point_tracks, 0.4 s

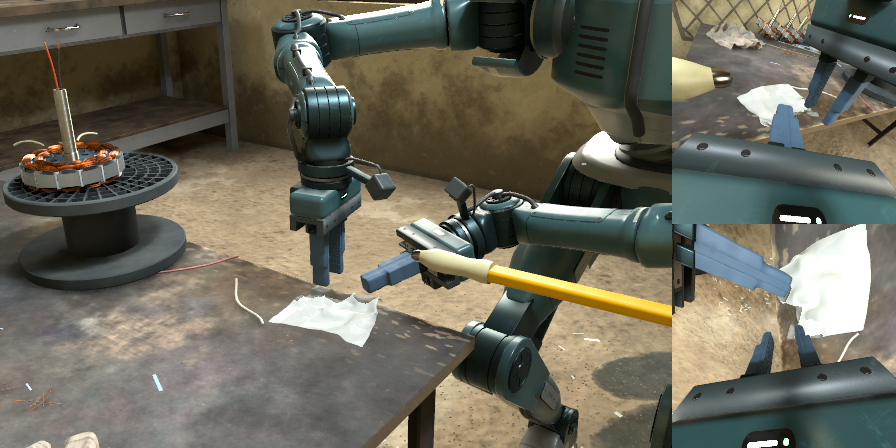R -10 60 902, 2 93 38, -44 34 -83, 31. L 46 72 868, -87 37 -33, -45 -32 84, 0. Camera 432, -2 -92 -38
0: (325.5, 181.9, 0.857)
1: (335.9, 261.3, 0.923)
2: (318.5, 276.7, 0.881)
10: (449.1, 244.0, 0.907)
11: (367.6, 277.0, 0.876)
12: (375.5, 283.1, 0.860)

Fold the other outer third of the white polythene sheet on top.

0: (324.0, 184.6, 0.862)
1: (334.2, 263.6, 0.928)
2: (316.8, 278.8, 0.886)
10: (447.9, 245.6, 0.907)
11: (366.2, 278.6, 0.876)
12: (374.2, 285.0, 0.859)
